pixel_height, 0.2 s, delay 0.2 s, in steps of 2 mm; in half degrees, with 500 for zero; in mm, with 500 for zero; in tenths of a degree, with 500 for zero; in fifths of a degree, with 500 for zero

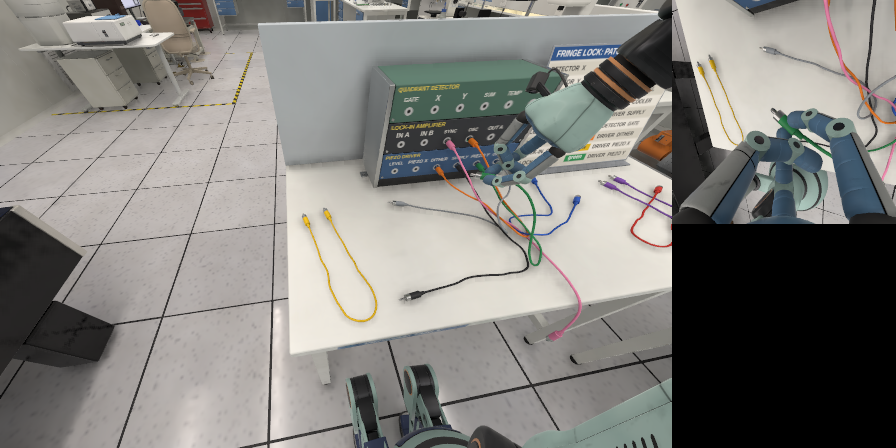R 275 241 336, -38 91 19, 80 42 -42, 21, tips 0 29 108, 10 7 145, -12 7 146. Base. Head -9 49. Camera 1276, 0 75 66, 100 0 0

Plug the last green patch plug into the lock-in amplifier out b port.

R519152518504553500485t500500501i484497491m513499494 B500500500 E499500
